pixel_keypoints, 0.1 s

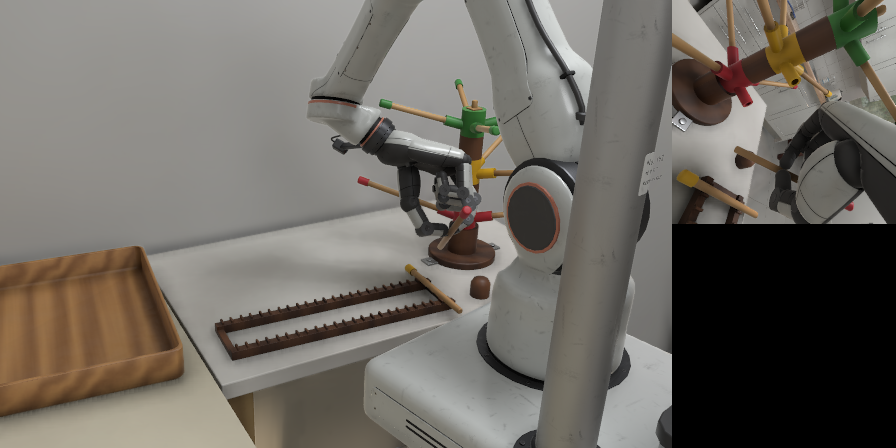R 192 19 1216, 28 96 -4, 94 -26 20, 0, tips 24 53 155, 26 78 157, 10 64 90, -14 60 80, -31 59 72. Base. Camera 617, 2 -92 -40

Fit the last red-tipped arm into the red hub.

R594411493610517506621511502t501509496i502491495m500500500r500500500l501500500 B500500500
